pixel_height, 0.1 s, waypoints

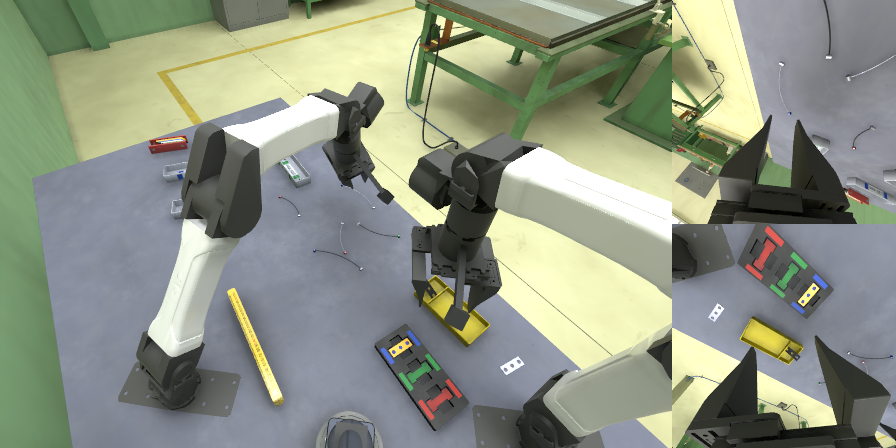R 176 503 266, 1 100 -2, -99 1 14, 75. L 52 550 604, 7 87 49, -88 29 -37, 30. Camera 642, 0 76 65, 100 0 0

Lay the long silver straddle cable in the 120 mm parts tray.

R445302139500500500500 L367191071499509503500
